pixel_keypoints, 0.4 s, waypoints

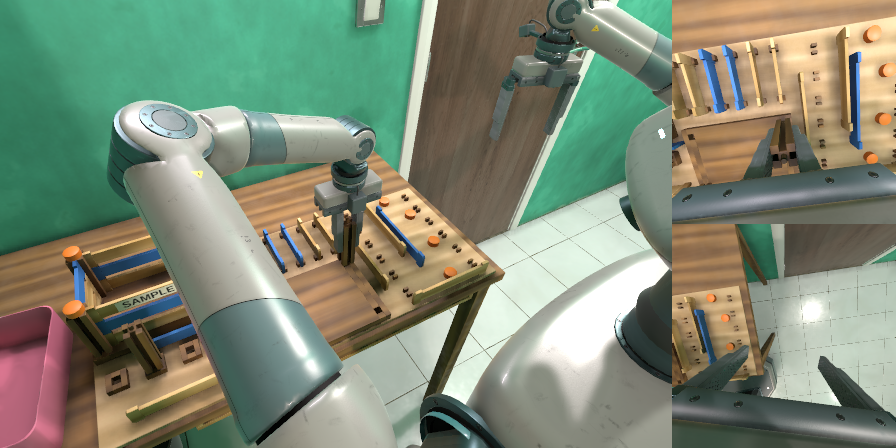R 433 -216 900, -1 74 68, 98 -12 15, 128. L 23 41 860, -1 73 68, 89 -31 34, 30. Camera 713, 1 -73 -68

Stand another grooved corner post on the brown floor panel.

R703284500 L511471510517528507502537511
